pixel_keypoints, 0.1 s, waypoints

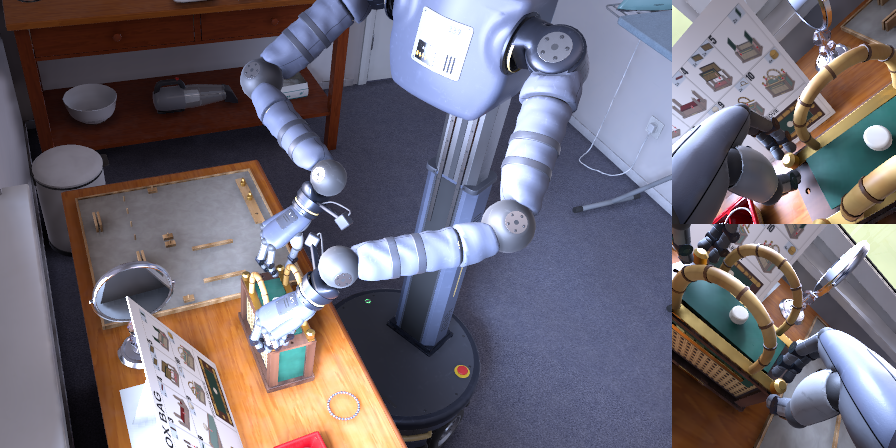R -116 89 1471, -9 74 67, -87 27 -42, 20, tips 16 29 125, 24 64 126, 7 65 126, -10 42 58, -22 40 53. L -114 222 1322, -8 74 67, 95 -14 27, 20, tips 15 -30 124, 24 -64 126, 6 -64 125, -10 -42 56, -22 -41 51. Base. Camera 1202, 9 -74 -67

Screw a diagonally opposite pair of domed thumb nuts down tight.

R447498500451552504438570495t500500500i500500500m500500500r500499505l501499503 L441609501447663507430683494t500500500i500499500m501499500r500502508l501502506 B500500500
